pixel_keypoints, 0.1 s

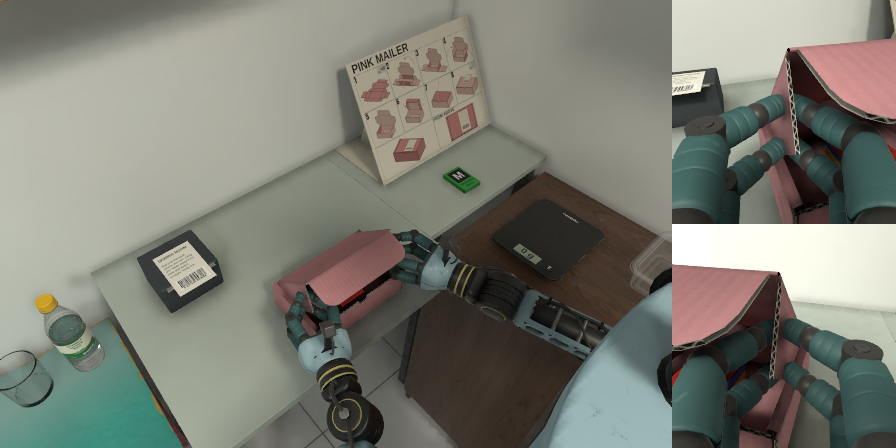R 102 45 911, -83 -36 42, 55 -62 55, 0, tips 19 -7 131, 19 5 130, -19 5 129, -19 -7 131. L -54 139 823, -37 -64 67, 93 -24 28, 0, tips 19 7 131, 19 -5 130, -19 -4 130, -19 8 131. Base. Camera 1639, -1 -69 -72

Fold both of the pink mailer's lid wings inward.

R610571503550539502555529502t500498500i500502500m500501500r500499500 L492704500474615501461621499t500477485i500527482m500528481r500465473 B500500500
